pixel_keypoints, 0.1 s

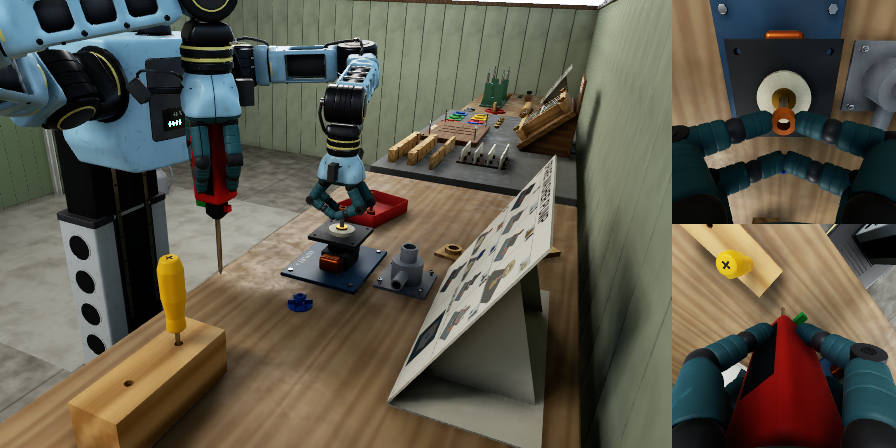R -156 -59 642, -4 91 42, -36 -40 84, 17, tips 19 -16 129, 19 17 130, -19 18 130, -19 -17 130. L 5 -7 960, -5 92 39, 91 21 -36, 11, tips 19 13 108, 19 -14 108, -19 -5 108, -19 6 108. Base. Camera 1326, 5 -92 -39

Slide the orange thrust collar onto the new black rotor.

R373287500380433510378425490t499528483i502458469m500457469r500543468 L504407502506499505496496501t500497498i500506497m500504497r500496497 B500500500
